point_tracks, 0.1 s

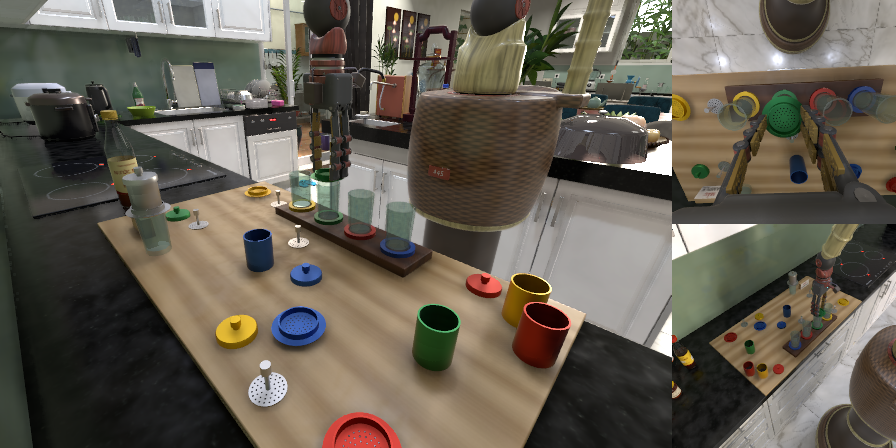R -17 -122 687, 0 90 43, 70 31 -64, 54. Camera 341, 1 -90 -43
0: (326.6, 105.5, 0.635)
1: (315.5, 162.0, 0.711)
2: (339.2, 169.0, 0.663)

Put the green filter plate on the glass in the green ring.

0: (327.1, 107.3, 0.637)
1: (317.3, 163.9, 0.710)
2: (338.1, 170.0, 0.668)
